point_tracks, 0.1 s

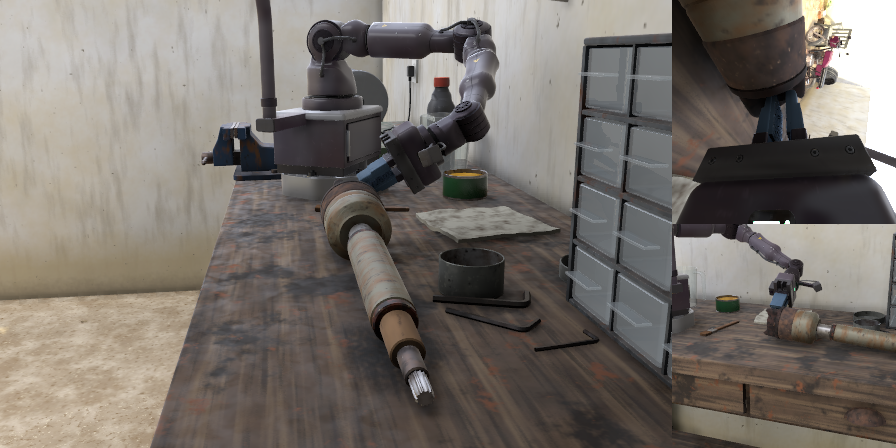R 51 -66 1036, -86 51 8, -50 -79 -34, 9. Camera 1169, -2 -97 -25
0: (434.4, 141.3, 1.027)
1: (372.3, 188.5, 1.041)
2: (363.3, 173.3, 1.031)

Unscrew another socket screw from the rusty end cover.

0: (434.6, 142.2, 1.029)
1: (370.7, 186.3, 1.040)
2: (364.6, 175.7, 1.033)
